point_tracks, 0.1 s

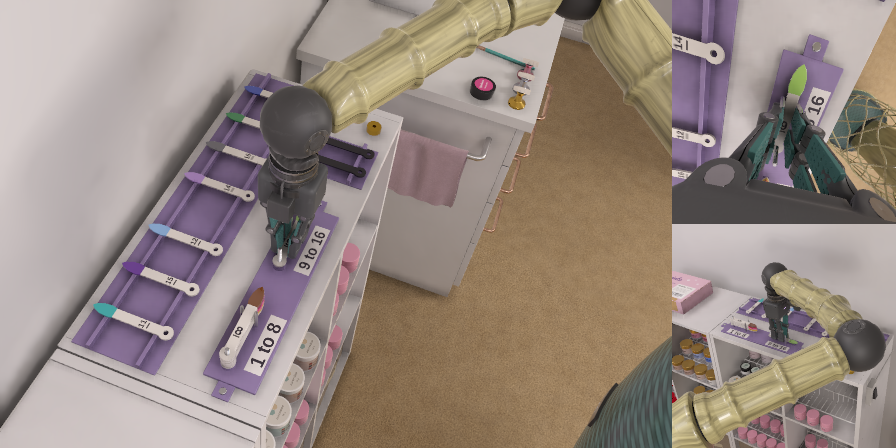R -68 17 1026, -8 60 79, 93 33 -15, 13. Camera 862, 9 -60 -79
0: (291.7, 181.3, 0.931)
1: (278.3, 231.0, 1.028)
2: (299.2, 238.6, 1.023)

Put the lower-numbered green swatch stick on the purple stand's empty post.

0: (291.7, 183.3, 0.933)
1: (280.3, 233.4, 1.030)
2: (297.1, 239.5, 1.026)
